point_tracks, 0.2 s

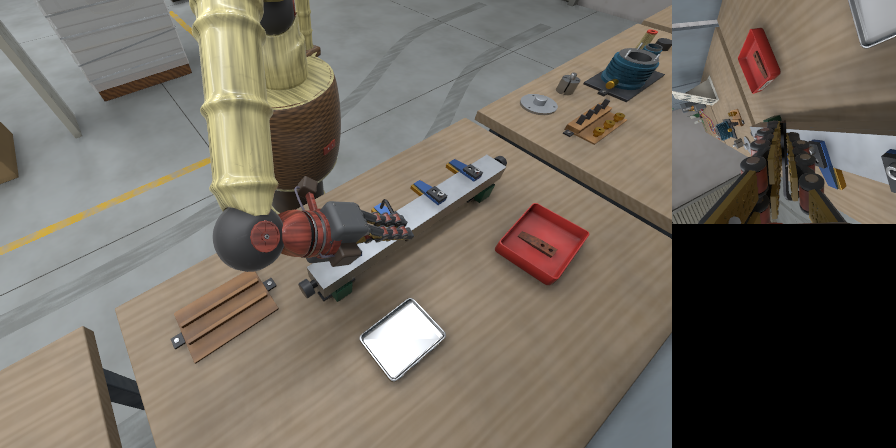R 108 11 552, 76 -1 65, -54 55 63, 5. Base. Camera 1501, -3 -60 -80
0: (346.3, 231.4, 0.474)
1: (401.1, 225.4, 0.545)
2: (391.6, 233.1, 0.560)
base: (0.000, 0.000, 0.000)

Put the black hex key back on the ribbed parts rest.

0: (307.9, 233.1, 0.463)
1: (366.3, 231.7, 0.538)
2: (357.9, 234.6, 0.552)
